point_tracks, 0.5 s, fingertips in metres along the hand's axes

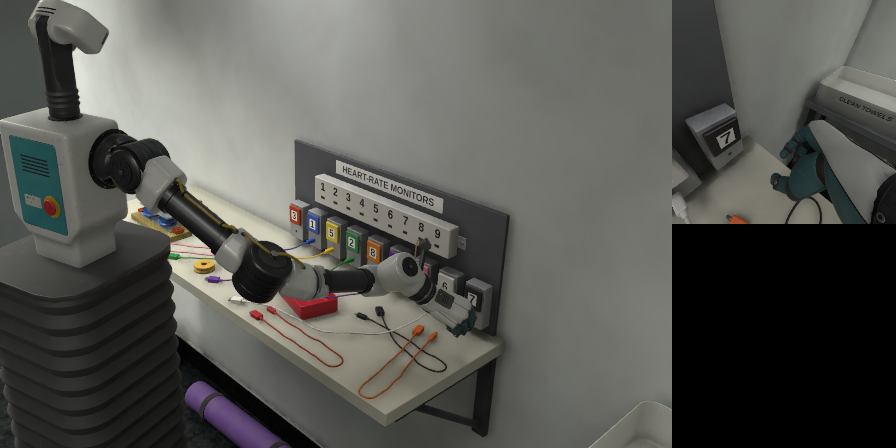R 283 232 1669, 25 64 73, 88 16 -44, 13, tips 15 27 125, 15 67 126, 6 44 74, -10 40 66, -21 39 60. Base. Camera 1829, 1 -91 -41
0: (451.3, 294.6, 1.581)
1: (451.1, 322.4, 1.676)
2: (465.1, 325.6, 1.662)
3 thumb: (0.015, 0.027, 0.125)
4 index: (0.015, 0.067, 0.126)
5 middle: (0.006, 0.044, 0.074)
6 ring: (-0.010, 0.040, 0.066)
7 little: (-0.021, 0.039, 0.060)
base: (0.000, 0.000, 0.000)

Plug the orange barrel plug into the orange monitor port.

0: (452.6, 300.5, 1.584)
1: (453.2, 325.1, 1.683)
2: (466.8, 329.1, 1.668)
4 index: (0.014, 0.066, 0.125)
6 ring: (-0.010, 0.041, 0.066)
7 little: (-0.021, 0.040, 0.060)
